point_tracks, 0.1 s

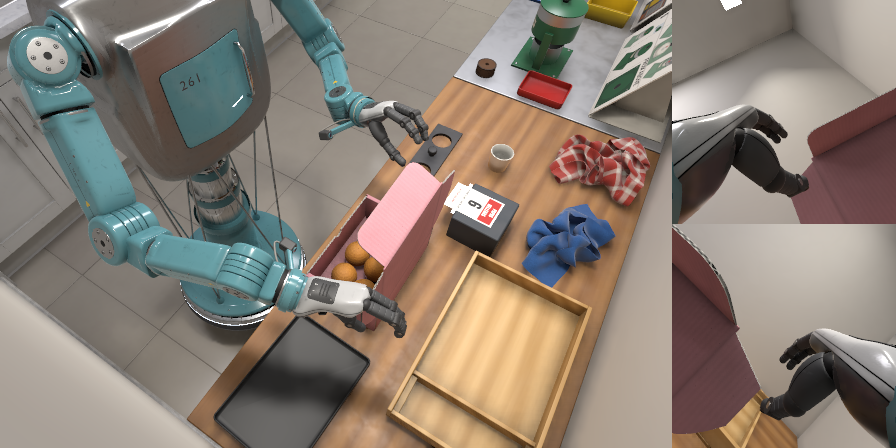R 66 158 725, 60 60 53, 75 -17 -65, 61, tips 15 9 124, 21 85 125, 4 84 125. L 142 -145 900, 56 80 -19, -28 41 87, 66, tips 15 -7 124, 21 -88 125, 4 -89 125. Base. Camera 909, -1 -57 -82
0: (331.0, 283.4, 0.661)
1: (357.3, 324.8, 0.751)
2: (398.9, 323.4, 0.699)
3: (0.015, 0.009, 0.124)
4: (0.021, 0.085, 0.125)
5: (0.004, 0.084, 0.125)
10: (372.3, 101.2, 0.924)
11: (399.2, 159.6, 0.938)
12: (417.9, 135.1, 0.863)
13: (0.015, -0.007, 0.124)
14: (0.021, -0.088, 0.125)
15: (0.004, -0.089, 0.125)
base: (0.000, 0.000, 0.000)

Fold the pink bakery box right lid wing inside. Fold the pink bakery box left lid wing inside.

0: (331.0, 284.0, 0.660)
1: (357.3, 325.0, 0.751)
2: (399.1, 323.3, 0.699)
3: (0.015, 0.008, 0.124)
4: (0.021, 0.084, 0.125)
10: (389.7, 88.7, 0.920)
11: (412.3, 148.0, 0.952)
12: (434.2, 130.0, 0.878)
13: (0.015, -0.010, 0.124)
14: (0.021, -0.086, 0.125)
15: (0.004, -0.088, 0.125)
